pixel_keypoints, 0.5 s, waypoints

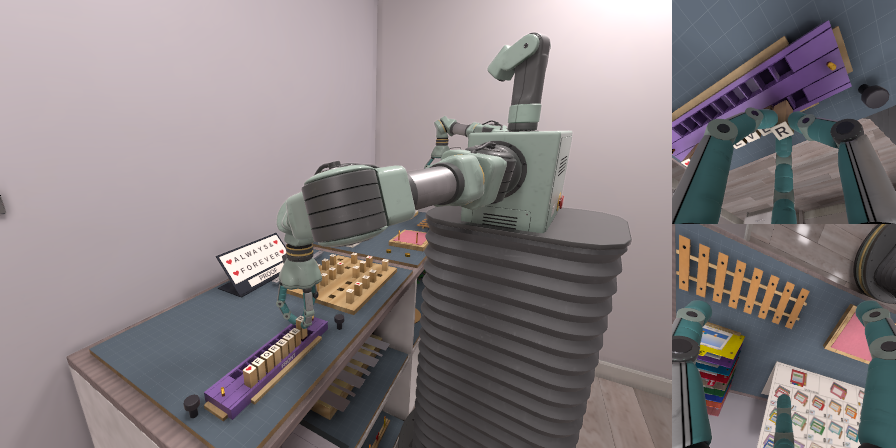R 517 -239 1541, 2 96 28, -64 23 -73, 142, tips 0 -82 147, 71 41 147, -71 41 147. L -79 217 710, 0 97 24, 54 -20 82, 15, tips 0 13 146, 14 -8 147, -15 -9 147. Base. Camera 492, -2 -96 -28

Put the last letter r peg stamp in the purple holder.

R604390500t500500500i500500500 L464579507468647498462653516t500499499i489502495m512502495 B500500500
